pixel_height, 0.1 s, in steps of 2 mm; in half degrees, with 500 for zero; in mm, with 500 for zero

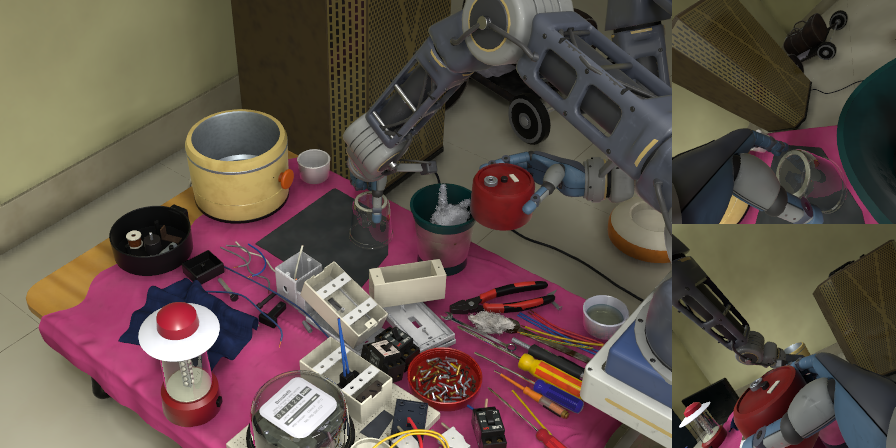R 224 828 1083, -86 14 -49, -50 -6 86, 81, tips 12 -11 103, 17 85 105, 3 84 107, -11 84 103. L 35 960 1230, 0 100 0, 14 0 -99, 74, tips 13 4 105, 19 -80 107, 6 -84 105, -8 -34 55. Camera 1300, -2 63 77, 100 2 0

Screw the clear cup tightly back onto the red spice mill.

R505186236500500500488t499528502i500476503m501488500r500492501 L370205163500500500496t500498500i500497498m500503500r500500500
